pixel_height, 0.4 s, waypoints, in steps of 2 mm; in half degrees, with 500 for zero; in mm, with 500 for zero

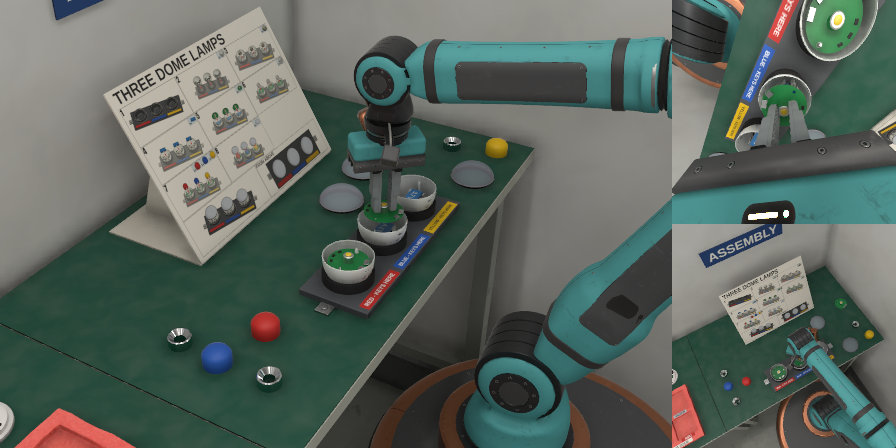R 75 725 1115, 0 100 0, -97 0 -23, 15. Camera 1612, 0 57 82, 100 0 0

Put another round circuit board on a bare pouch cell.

R382208438500500500495
